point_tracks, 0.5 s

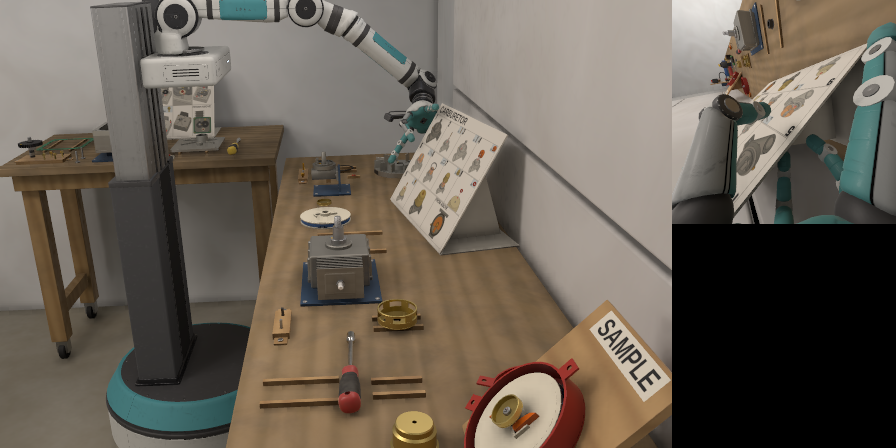R 241 -221 1901, -6 76 -64, 89 33 32, 61, tips 0 -39 146, 112 -37 129, 22 31 146, -23 32 146, -113 -37 129. Base. Camera 1446, -4 -94 -34
0: (422.0, 113.1, 1.978)
1: (410.4, 136.6, 1.888)
2: (435.6, 147.6, 1.914)
3: (0.000, -0.039, 0.146)
4: (0.112, -0.037, 0.129)
5: (0.022, 0.031, 0.146)
6: (-0.023, 0.032, 0.146)
7: (-0.113, -0.037, 0.129)
base: (0.000, 0.000, 0.000)

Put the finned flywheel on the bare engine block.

0: (421.7, 112.5, 1.979)
1: (408.0, 135.3, 1.887)
2: (437.5, 148.1, 1.917)
3: (0.000, -0.045, 0.146)
4: (0.113, -0.037, 0.130)
5: (0.026, 0.036, 0.146)
6: (-0.027, 0.037, 0.146)
